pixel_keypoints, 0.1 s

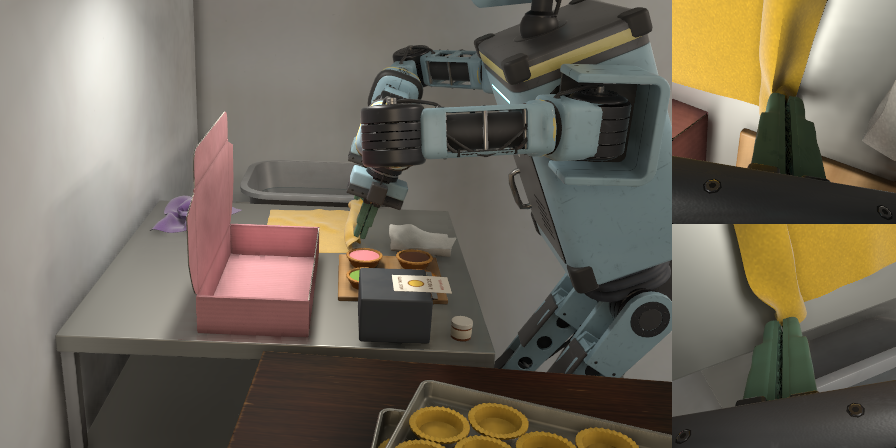R 56 -67 1738, -32 88 34, -95 -31 -8, 1. L 50 14 1520, -32 89 33, 95 31 8, 2. Base. Camera 580, 3 -94 -35

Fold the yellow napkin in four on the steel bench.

R545389502530462501524459502 L548435502532518502524514502
